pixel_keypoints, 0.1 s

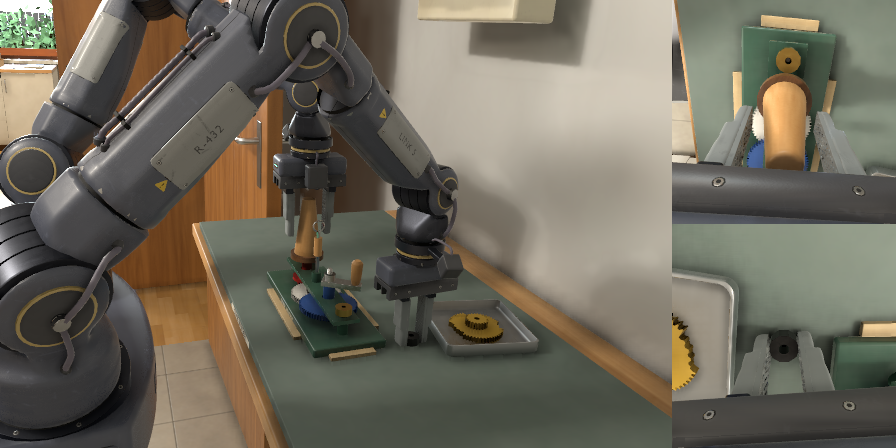R 110 162 854, -4 95 32, -91 9 -39, 23. L -47 4 973, -5 95 32, 94 -7 34, 52. Base. Camera 1330, 5 -95 -32

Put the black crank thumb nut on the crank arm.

R581550500584659498563665501 L474397500491500500450505500
